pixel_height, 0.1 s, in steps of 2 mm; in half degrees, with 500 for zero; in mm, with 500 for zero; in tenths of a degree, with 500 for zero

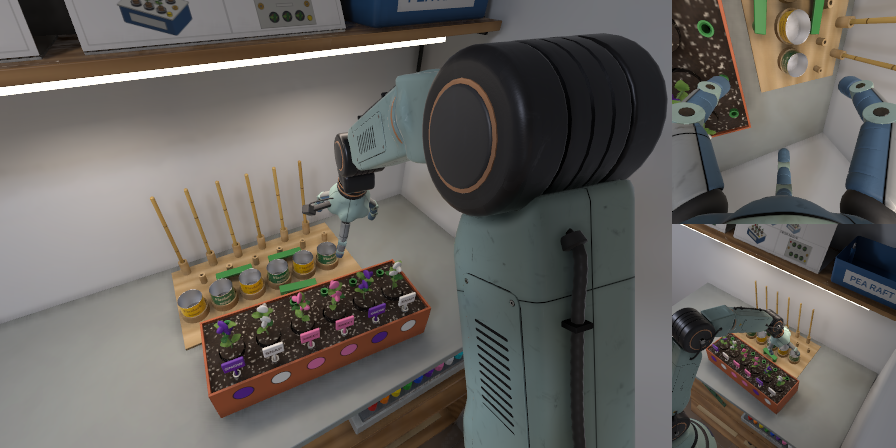R 18 483 588, -9 93 37, 13 -36 92, 130, tips 0 -73 147, 63 36 146, -63 36 147. Base. Camera 1574, 0 63 77, 100 0 0

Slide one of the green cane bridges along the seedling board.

R325225533499510507499t500500500i500500500m500500500
